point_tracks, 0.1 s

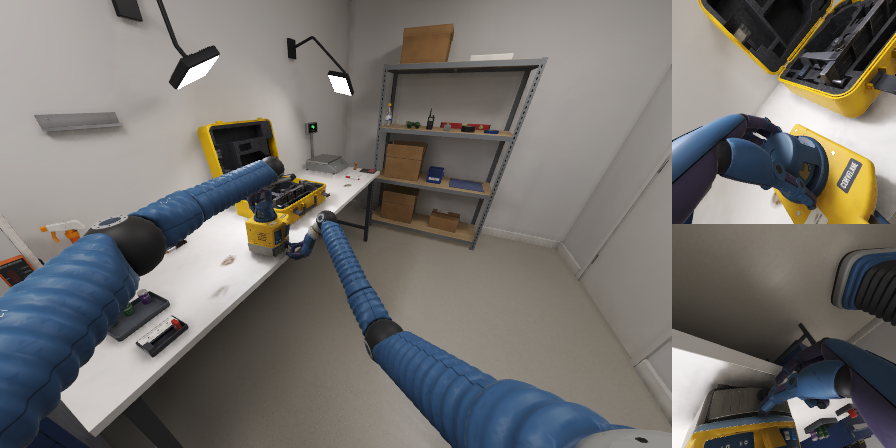R -214 108 1008, -90 10 43, 6 99 -10, 18, tips 18 17 144, 16 64 142, 5 35 82, -8 32 71. L -301 -49 966, -2 87 49, 79 31 -52, 84, tips 15 1 145, 23 -98 143, 6 -98 142, -11 -90 137. Camera 624, 2 -87 -49
0: (310.0, 245.5, 0.956)
1: (287.2, 242.8, 1.010)
2: (287.5, 251.2, 1.006)
3: (0.018, 0.017, 0.144)
4: (0.016, 0.064, 0.142)
5: (0.005, 0.035, 0.082)
6: (-0.008, 0.032, 0.071)
10: (261.1, 185.1, 0.906)
11: (273.0, 215.2, 0.939)
12: (257.8, 208.3, 0.993)
13: (0.015, 0.001, 0.145)
14: (0.023, -0.098, 0.143)
15: (0.006, -0.098, 0.142)
16: (-0.011, -0.090, 0.137)

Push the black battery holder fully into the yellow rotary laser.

0: (310.1, 245.1, 0.957)
1: (287.4, 242.1, 1.011)
2: (287.7, 251.3, 1.007)
3: (0.016, 0.010, 0.142)
4: (0.016, 0.062, 0.142)
5: (0.006, 0.034, 0.082)
10: (261.3, 185.5, 0.906)
11: (272.1, 215.1, 0.942)
12: (259.4, 209.2, 0.989)
13: (0.012, -0.023, 0.147)
14: (0.021, -0.072, 0.141)
15: (0.006, -0.082, 0.140)
16: (-0.010, -0.088, 0.137)
